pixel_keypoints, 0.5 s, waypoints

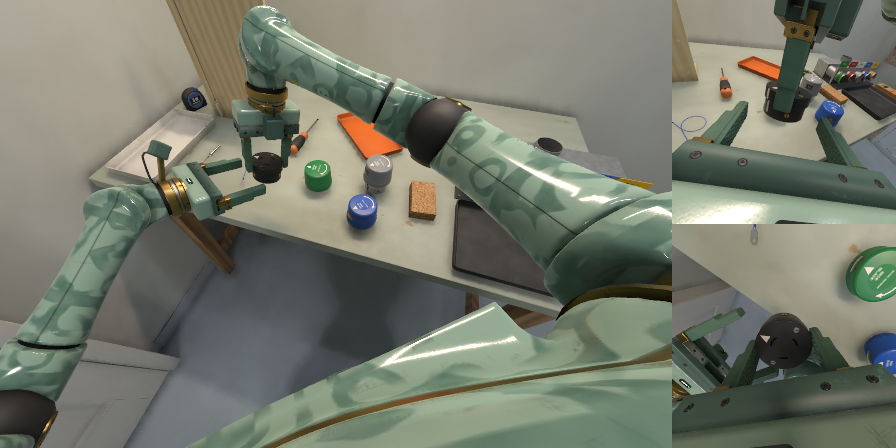R -145 -129 519, -20 68 71, 86 -24 46, 65. L -184 -99 511, 74 -37 56, 65 63 -43, 90. Camera 519, 0 -56 -83

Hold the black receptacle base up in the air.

R431321500413410504448404496 L375443558444440554419400548
